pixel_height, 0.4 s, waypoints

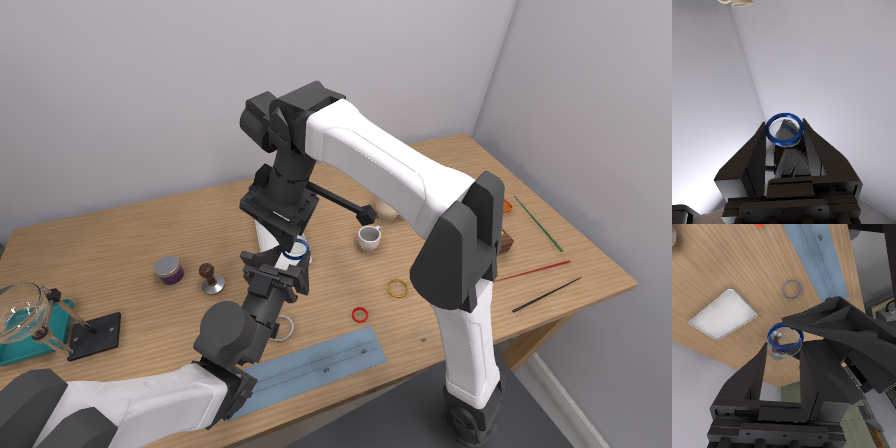R -74 454 391, -34 94 5, -35 -8 -93, 44. L -76 482 382, 31 -22 92, -95 -3 31, 49. Camera 747, 0 73 69, 100 0 0

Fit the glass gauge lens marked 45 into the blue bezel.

R293238293500500500498 L293251268502500499499
